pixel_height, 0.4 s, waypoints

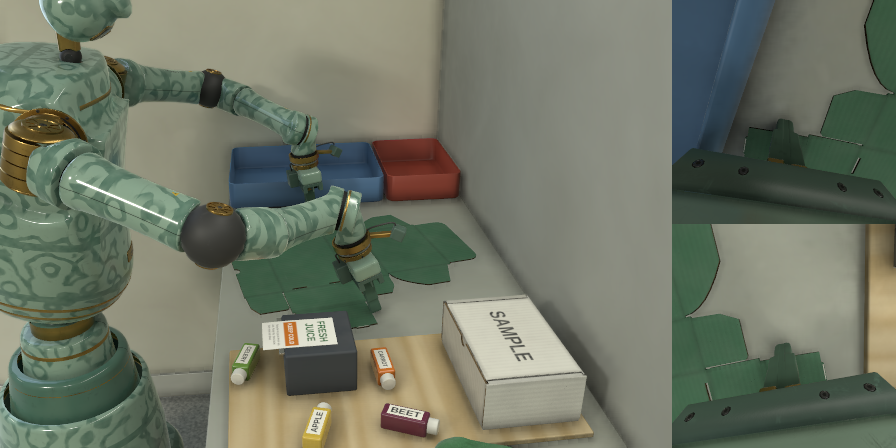R 63 699 1154, 29 95 8, 29 -1 -96, 0. L -67 701 1593, 10 99 3, 29 0 -96, 0. Base. Camera 714, 0 42 91, 100 1 0

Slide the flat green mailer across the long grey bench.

R339309013496514517501 L307211013500514502500 B500500500
